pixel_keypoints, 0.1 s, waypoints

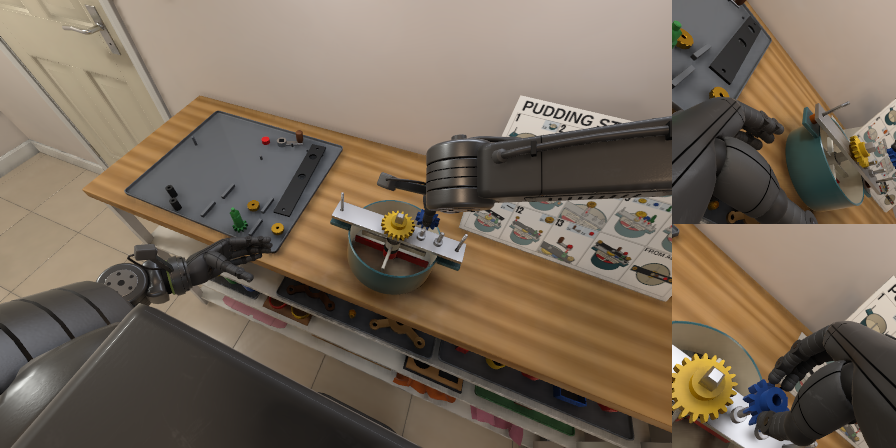R 163 -20 512, 1 59 81, 43 -73 53, 24, tips 13 19 105, 21 54 105, 6 58 105, -9 35 47, -19 35 42. L -140 60 527, 99 12 -5, -10 54 -84, 81, tips 13 10 103, 18 -89 104, 3 -90 105, -11 -90 102, -24 -88 86. Base. Camera 588, 0 -59 -81

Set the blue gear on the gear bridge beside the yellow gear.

R609422554588503552593485535t502519495i498491497m499491497r500500500l500500500 L356536499411578501430524501 B500500500
